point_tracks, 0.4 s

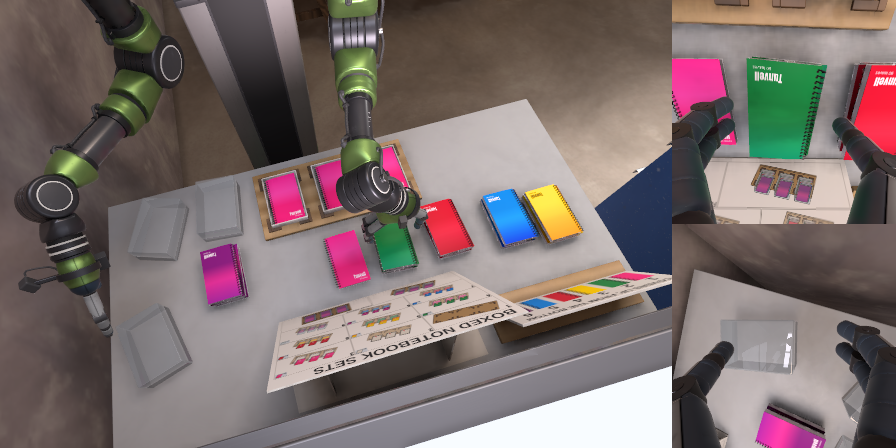R -466 162 747, -14 71 69, -60 -62 51, 102, tips 0 -60 146, 12 59 147, -12 59 146. L 131 12 871, 6 40 91, 98 -21 3, 98, tips 0 58 146, 12 -57 147, -12 -57 147. Base. Camera 881, -6 -40 -91
0: (77.3, 267.0, 0.665)
1: (106.1, 329.3, 0.716)
2: (88.9, 284.0, 0.779)
3: (0.000, -0.060, 0.146)
4: (0.012, 0.059, 0.147)
5: (-0.012, 0.059, 0.146)
10: (397.0, 205.1, 0.761)
11: (417.5, 223.1, 0.872)
12: (367.2, 233.8, 0.869)
13: (0.000, 0.058, 0.146)
14: (0.012, -0.057, 0.147)
15: (-0.012, -0.057, 0.147)
base: (0.000, 0.000, 0.000)

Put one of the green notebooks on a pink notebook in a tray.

0: (77.3, 267.0, 0.665)
1: (106.1, 329.5, 0.716)
2: (88.8, 284.0, 0.779)
3: (0.000, -0.060, 0.145)
5: (-0.012, 0.060, 0.146)
10: (396.2, 214.3, 0.785)
11: (416.5, 230.9, 0.895)
12: (367.3, 241.3, 0.893)
13: (0.000, 0.058, 0.145)
